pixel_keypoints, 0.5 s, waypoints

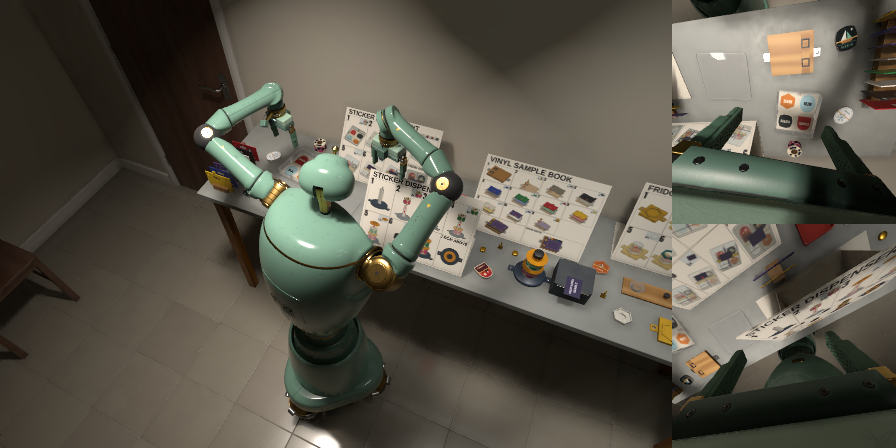R 183 -195 1578, 7 62 78, 72 51 -47, 110. L -202 -342 1814, 15 65 75, -70 -46 54, 110. Base. Camera 1455, -7 -62 -78

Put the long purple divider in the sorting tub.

R552376500 L449358544453388540466403528 B500500500
